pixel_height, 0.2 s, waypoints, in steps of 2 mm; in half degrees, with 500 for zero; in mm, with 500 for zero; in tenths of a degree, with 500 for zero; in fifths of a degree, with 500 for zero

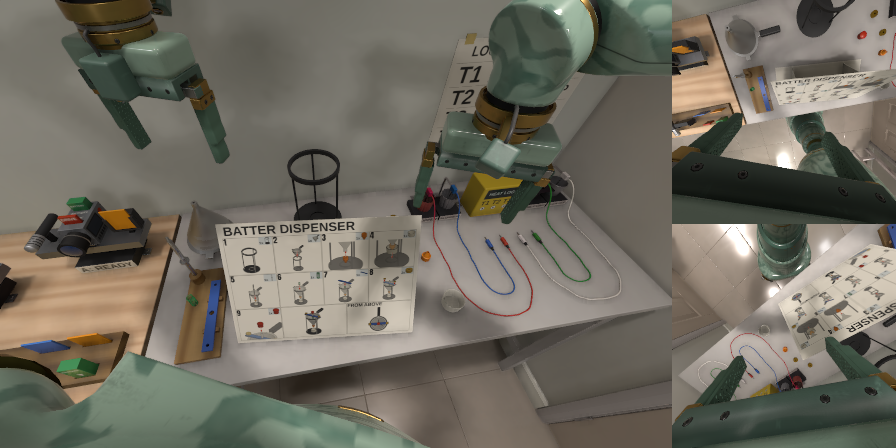R 178 276 267, 0 100 0, -97 0 26, 110. L -204 204 307, 0 100 0, 97 0 -26, 110. Base. Head 15 50. Camera 1534, 0 77 64, 100 0 0

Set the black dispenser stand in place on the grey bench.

R462204629 L178143665 B525482496
